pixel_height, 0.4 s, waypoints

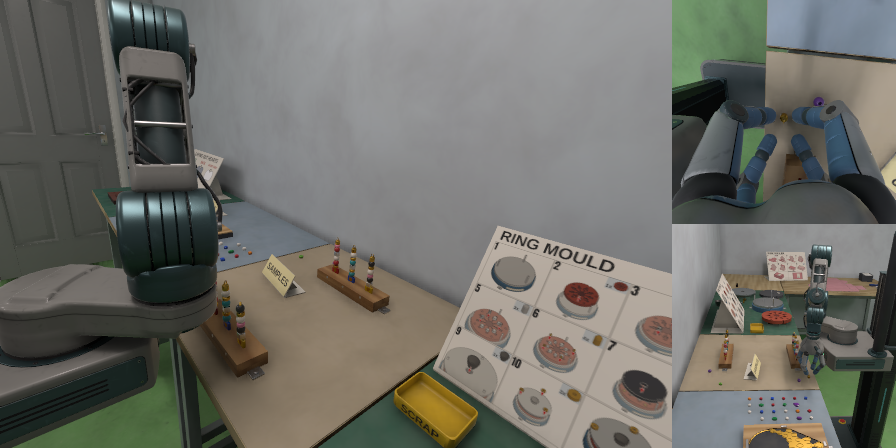R -353 394 679, 0 100 -1, 100 0 2, 37, tips 0 -28 157, 28 0 157, 0 28 157, -28 0 158. Base. Camera 442, 2 31 95, 100 -7 0

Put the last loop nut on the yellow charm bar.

R175294018500501500501t500500500i500500500m500501500r500500500 B500500500
